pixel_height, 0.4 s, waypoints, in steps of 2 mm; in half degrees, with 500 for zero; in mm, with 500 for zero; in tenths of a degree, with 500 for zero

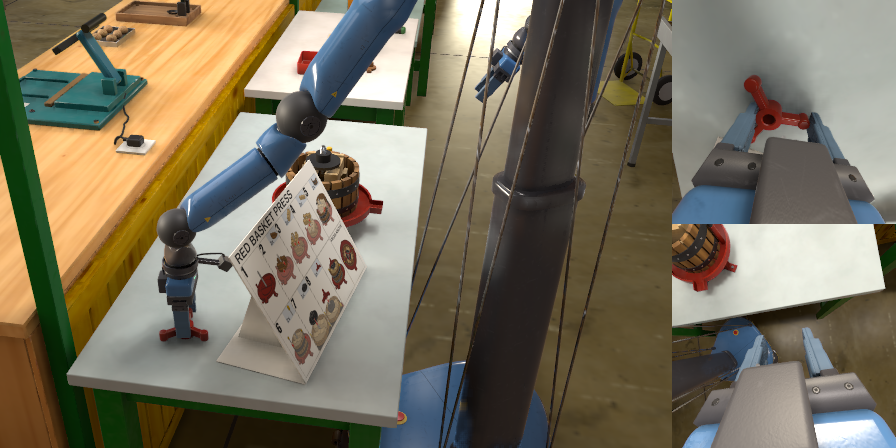R 412 723 1855, -54 84 8, 14 0 99, 51. L -283 977 1186, 0 100 0, -3 0 100, 71. Base. Camera 1761, 2 53 85, 100 -3 0

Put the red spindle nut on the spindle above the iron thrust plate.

R481091519 L185307404500501500490 B500500500
